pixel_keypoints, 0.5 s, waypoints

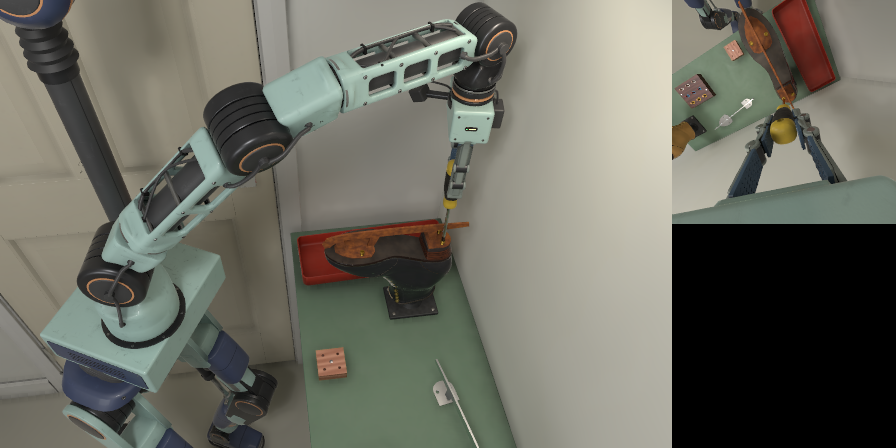R 210 -79 979, 2 65 76, 9 -76 65, 32. Base. Camera 1891, 0 -65 -76

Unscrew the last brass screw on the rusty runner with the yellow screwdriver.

R628350496615434508621425485 B500500500
